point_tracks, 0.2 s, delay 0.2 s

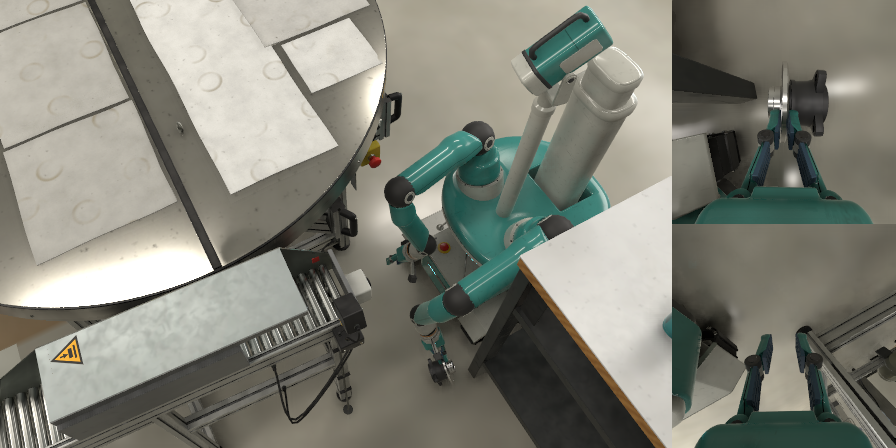R 215 135 2215, -36 28 89, -93 0 -38, 30. L 374 473 2127, 40 73 55, -91 36 19, 8. Camera 2212, -5 -49 -87
0: (408.9, 251.9, 2.109)
1: (399.5, 259.7, 2.225)
2: (387.4, 259.9, 2.206)
10: (430.4, 335.7, 2.062)
11: (437.4, 358.5, 2.130)
12: (444.9, 355.9, 2.125)

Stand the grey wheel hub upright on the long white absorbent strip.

0: (409.0, 251.8, 2.109)
1: (399.5, 259.6, 2.225)
2: (387.4, 259.9, 2.206)
10: (423.1, 324.7, 2.077)
11: (431.4, 347.5, 2.143)
12: (436.9, 345.7, 2.139)
